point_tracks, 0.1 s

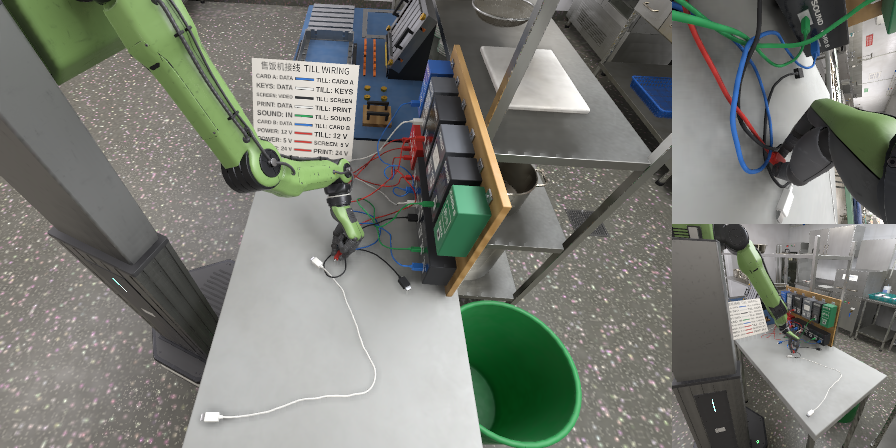R 8 82 935, -41 83 39, 78 53 -33, 2, tips 15 35 124, 16 58 126, 7 45 64, -10 42 56. Base. Camera 1628, 2 -61 -79
0: (356.6, 216.3, 0.889)
1: (334.7, 250.7, 0.939)
2: (340.9, 255.1, 0.932)
3: (0.015, 0.035, 0.124)
4: (0.016, 0.058, 0.126)
5: (0.007, 0.045, 0.064)
6: (-0.010, 0.042, 0.056)
base: (0.000, 0.000, 0.000)

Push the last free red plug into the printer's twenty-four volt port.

0: (355.7, 217.6, 0.891)
1: (334.0, 252.0, 0.940)
2: (339.7, 256.1, 0.934)
3: (0.016, 0.046, 0.121)
4: (0.018, 0.047, 0.122)
